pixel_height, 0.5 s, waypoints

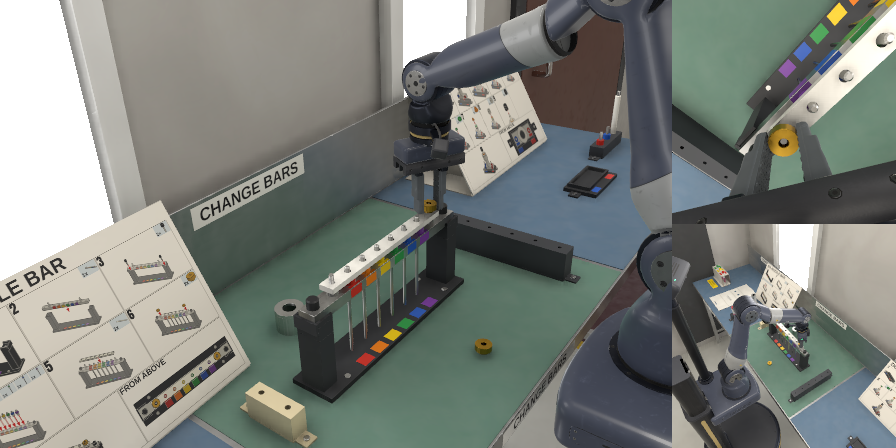R 130 527 1040, 0 100 1, -93 0 -36, 27. Base. Camera 712, -3 47 88, 100 6 0

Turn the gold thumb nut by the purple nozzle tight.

R428203184499627501473 B500500500
